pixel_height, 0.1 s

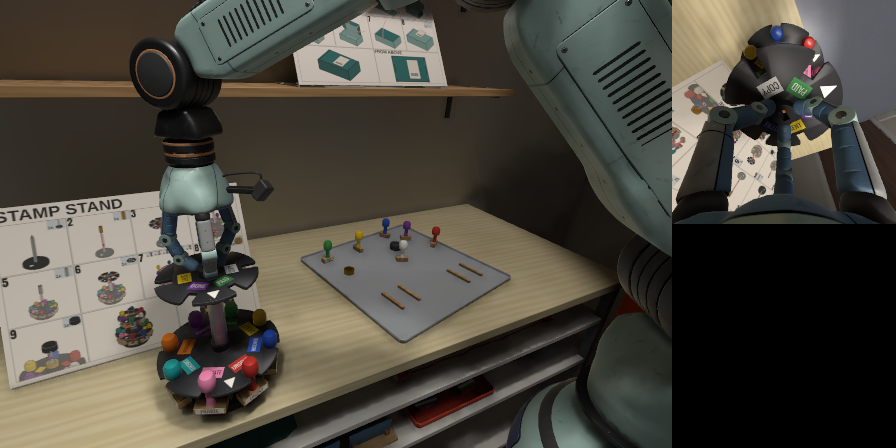R -180 259 421, 1 100 -2, -54 -1 -84, 24, tips 0 -19 146, 17 10 146, -17 10 146. Base. Camera 493, 1 41 91, 100 -3 0

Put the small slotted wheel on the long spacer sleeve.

R208264232501500500485t500514493i481489489m519490489
